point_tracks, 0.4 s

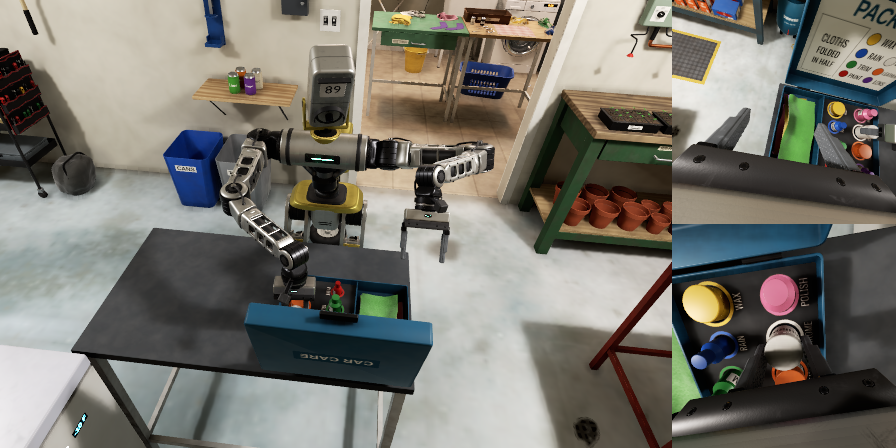R -116 256 1170, -3 84 54, -100 -3 -1, 46. L 225 84 1069, -9 99 5, -99 -9 5, 90. Base. Camera 1040, 4 -76 -65
0: (293.7, 280.5, 1.105)
1: (306.2, 313.0, 1.170)
2: (282.8, 312.3, 1.170)
10: (426.0, 209.5, 1.063)
11: (400.3, 253.4, 1.072)
12: (442.7, 257.4, 1.066)
base: (0.000, 0.000, 0.000)

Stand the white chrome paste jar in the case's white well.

0: (293.9, 283.6, 1.113)
1: (305.6, 315.7, 1.178)
2: (283.8, 315.1, 1.178)
10: (426.0, 209.5, 1.064)
11: (400.3, 253.3, 1.072)
12: (442.7, 257.3, 1.066)
